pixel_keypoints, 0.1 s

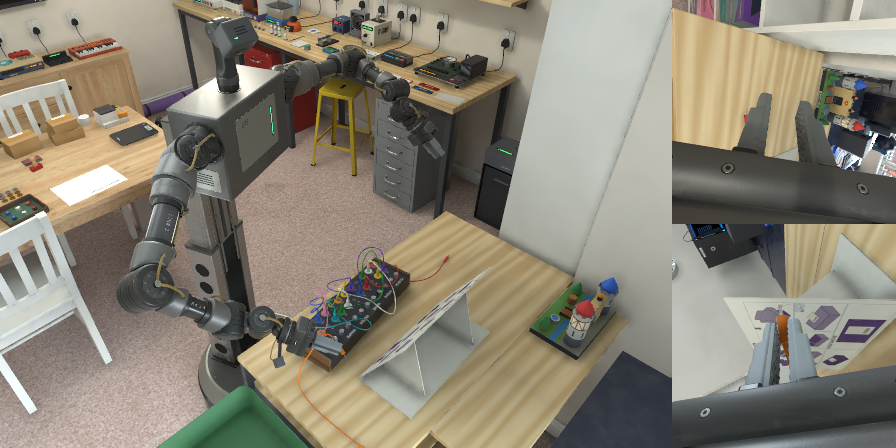R 0 325 1356, 93 34 10, -32 66 68, 10. L 379 -261 1922, 66 73 20, 45 -17 -88, 24. Base. Camera 2115, -2 -79 -62

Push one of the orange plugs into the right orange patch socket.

R448643515493661514491665512 L580357500 B500500500
